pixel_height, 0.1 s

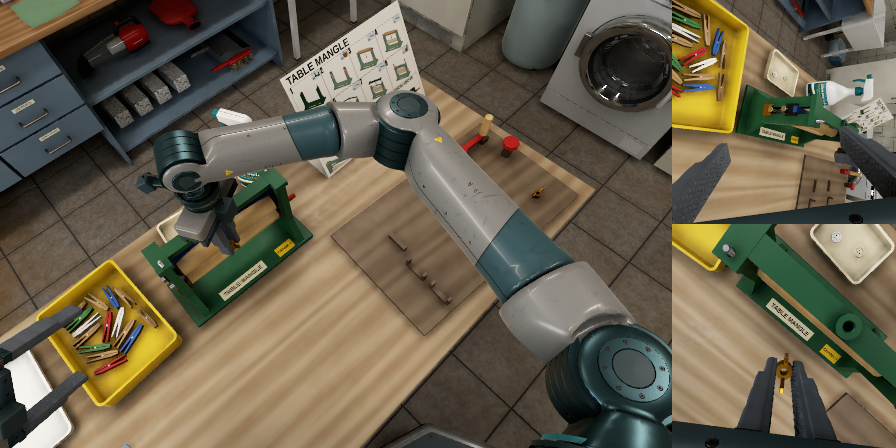R -236 743 376, 1 100 -1, 28 0 96, 17. L -456 695 166, 25 62 74, 20 -79 59, 128. Base. Camera 994, -3 87 49, 100 4 0

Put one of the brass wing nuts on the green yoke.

R190247271501512501483 L073347299 B500500500
